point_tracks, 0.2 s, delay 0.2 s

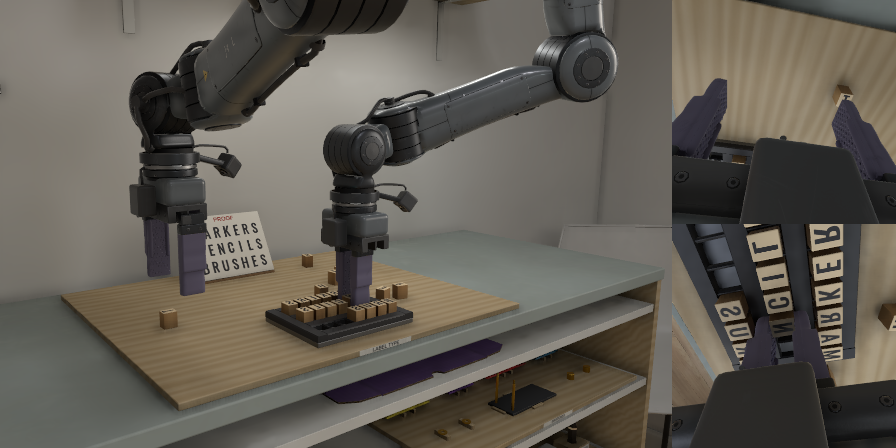R 25 102 872, 0 98 17, -61 -14 78, 19. L -200 63 746, -1 98 18, -61 -14 78, 94. Base. Camera 296, 0 -98 -17
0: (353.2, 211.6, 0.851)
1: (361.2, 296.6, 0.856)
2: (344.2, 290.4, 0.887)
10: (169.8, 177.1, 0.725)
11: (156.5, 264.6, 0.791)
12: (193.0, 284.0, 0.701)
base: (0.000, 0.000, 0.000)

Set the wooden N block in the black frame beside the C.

0: (353.3, 214.7, 0.852)
1: (364.5, 300.9, 0.852)
2: (341.1, 292.2, 0.894)
10: (169.8, 177.1, 0.725)
11: (156.5, 264.6, 0.791)
12: (193.1, 284.0, 0.701)
